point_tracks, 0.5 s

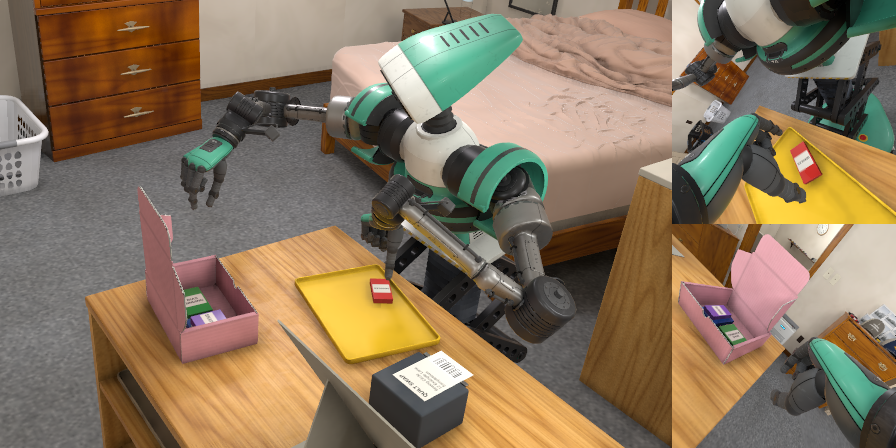R -282 -46 1602, -19 94 29, -57 13 -81, 17, tips 15 24 125, 15 69 125, 6 43 74, -10 41 66, -21 39 60. L 102 71 1533, -6 87 49, 3 49 -87, 62, tips 15 6 124, 14 -99 126, 6 -43 74, -10 -40 66, -22 -39 59. Base. Camera 1717, 7 -87 -49
0: (209.7, 146.1, 1.567)
1: (207.6, 200.1, 1.617)
2: (195.1, 202.0, 1.587)
3: (0.015, 0.024, 0.125)
4: (0.015, 0.069, 0.125)
5: (0.006, 0.043, 0.074)
6: (-0.010, 0.041, 0.066)
7: (-0.021, 0.039, 0.060)
10: (391.1, 205.5, 1.475)
11: (387.3, 269.0, 1.497)
12: (383.6, 247.5, 1.569)
13: (0.015, 0.006, 0.124)
14: (0.014, -0.099, 0.126)
15: (0.006, -0.043, 0.074)
16: (-0.010, -0.040, 0.066)
17: (-0.022, -0.039, 0.059)
base: (0.000, 0.000, 0.000)

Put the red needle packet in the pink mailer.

0: (209.7, 146.2, 1.567)
1: (207.6, 200.2, 1.617)
2: (195.0, 202.2, 1.587)
3: (0.015, 0.024, 0.124)
5: (0.006, 0.043, 0.075)
6: (-0.010, 0.040, 0.066)
10: (384.8, 236.2, 1.514)
11: (381.3, 293.6, 1.549)
12: (378.3, 279.1, 1.596)
13: (0.015, -0.011, 0.127)
14: (0.016, -0.083, 0.128)
15: (0.006, -0.043, 0.070)
16: (-0.010, -0.040, 0.062)
17: (-0.021, -0.040, 0.056)
